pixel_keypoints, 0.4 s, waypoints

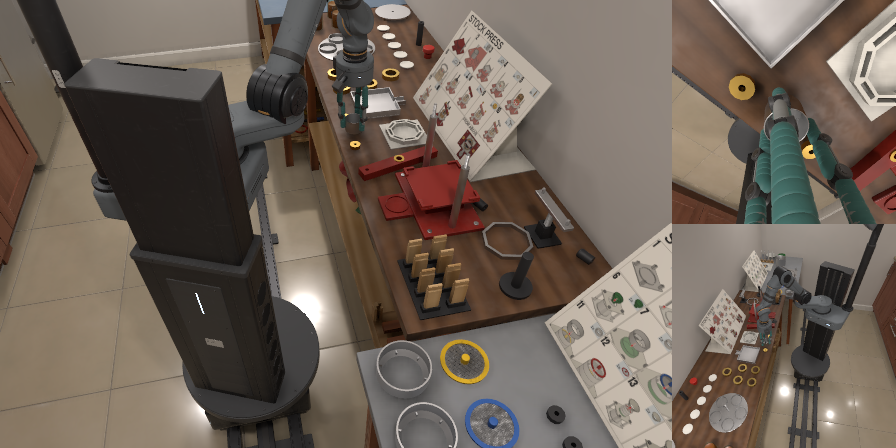R 53 -299 1416, 1 69 72, 98 -16 14, 49. Base. Camera 1648, -1 -69 -72

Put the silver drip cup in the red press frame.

R521292448509352452531347451 B500500500
